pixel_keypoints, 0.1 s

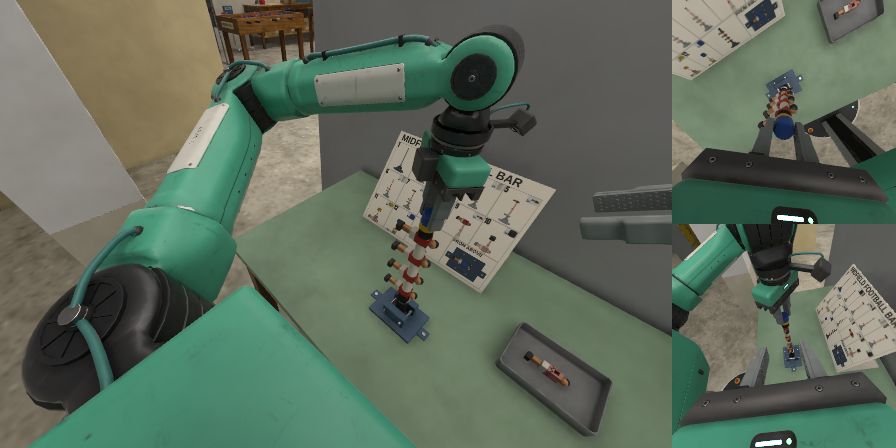R 267 -10 256, -55 2 83, 72 -48 49, 46. L 154 -14 418, 0 72 69, 7 69 -72, 29. Base. Camera 607, 0 -72 -69

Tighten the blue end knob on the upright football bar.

R927469499 L617382499598498508590475491 B500500500
